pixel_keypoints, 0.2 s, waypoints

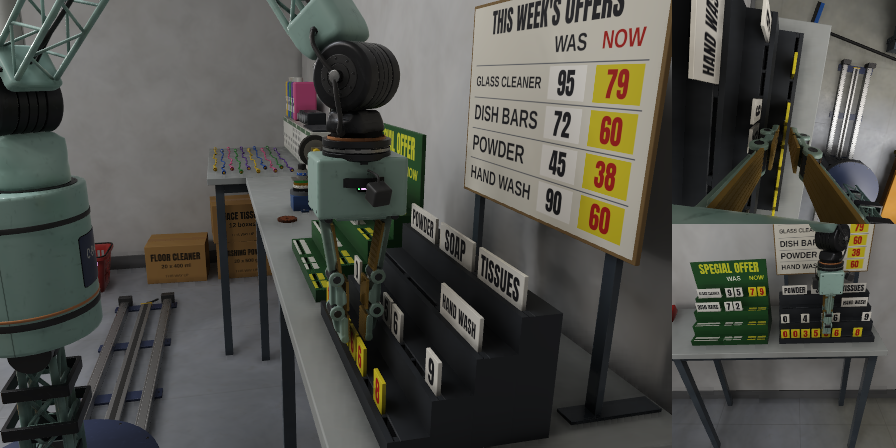R 26 140 777, 0 96 26, -98 5 -20, 20. Camera 1245, 0 -96 -26

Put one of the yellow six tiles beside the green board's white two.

R517528501531645501504649501
